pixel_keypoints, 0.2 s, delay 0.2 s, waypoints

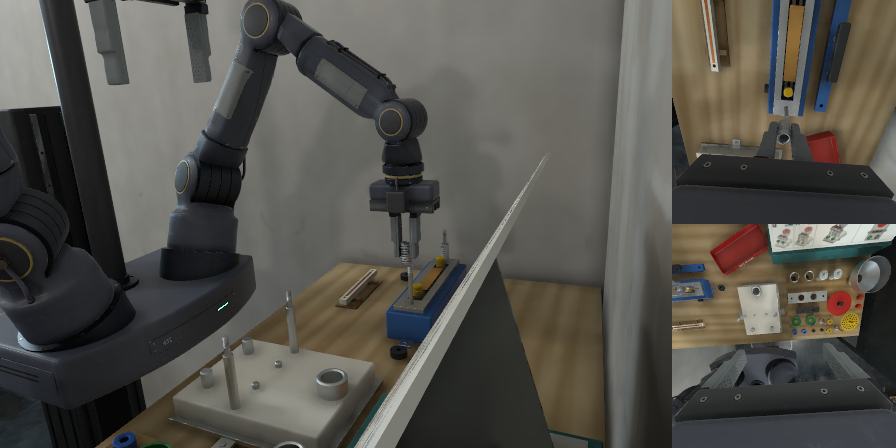R -183 -161 525, 7 96 26, -44 26 -86, 110. L 123 45 866, 7 96 26, 89 5 -44, 18. Base. Camera 445, -7 -96 -26

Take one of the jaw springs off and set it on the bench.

R308112500368272500277272500 L528472525540570527523568523 B501500501
